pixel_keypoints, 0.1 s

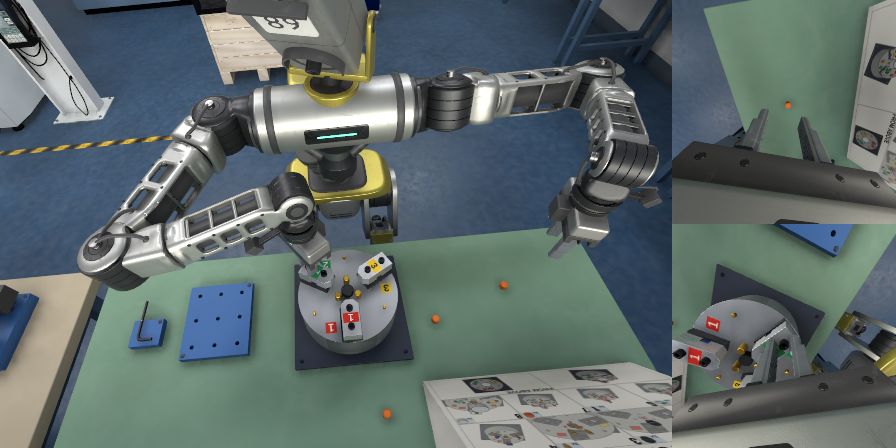R -58 83 697, 5 60 80, -65 -58 49, 20. L 424 34 657, 6 58 81, -28 79 -54, 42. Base. Camera 757, -6 -58 -81

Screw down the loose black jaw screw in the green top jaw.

R463510499478567503464552499 L750466500718545500716506500 B500500500
